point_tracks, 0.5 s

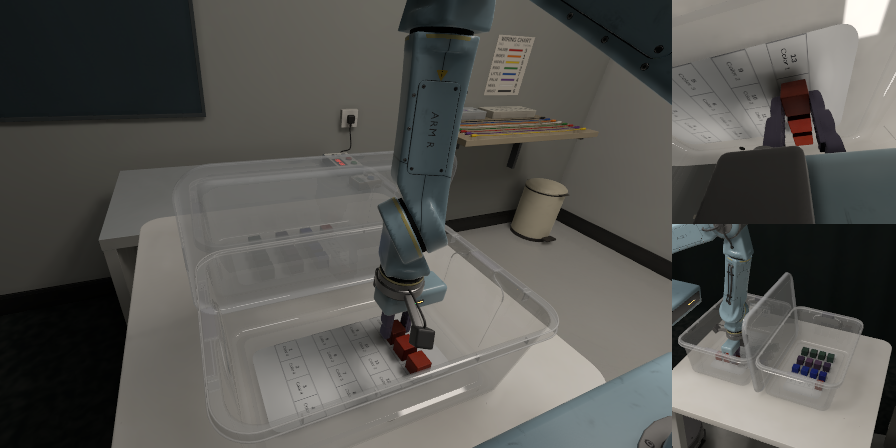R 84 166 552, -8 86 51, 92 -14 37, 25. Base. Camera 441, 6 -87 -49
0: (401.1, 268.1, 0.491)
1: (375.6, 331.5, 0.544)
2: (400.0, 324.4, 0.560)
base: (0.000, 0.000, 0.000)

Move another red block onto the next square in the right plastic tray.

0: (407.1, 228.6, 0.463)
1: (387.2, 298.1, 0.520)
2: (398.6, 295.2, 0.527)
